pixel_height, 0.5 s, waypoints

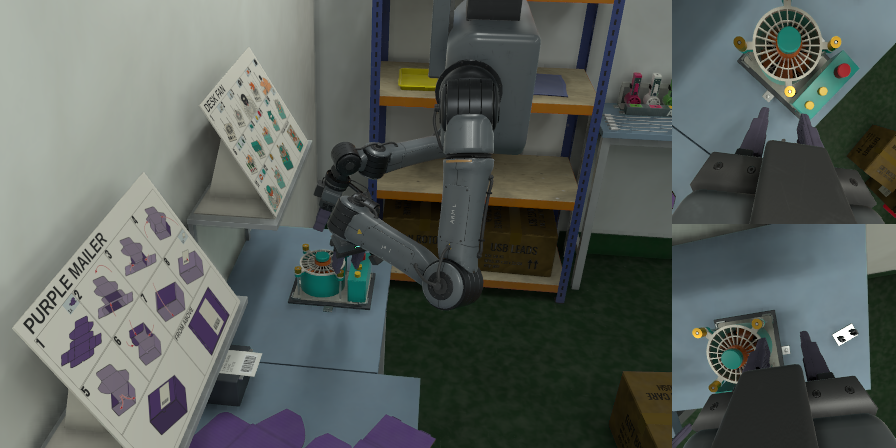R -46 982 1667, -34 94 5, 12 -1 99, 45. L 21 983 1456, -16 93 34, 91 0 42, 42. Base. Camera 1134, 0 51 86, 100 0 0

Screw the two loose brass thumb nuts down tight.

R342207155500490495500 L356280155500500500500 B500500500
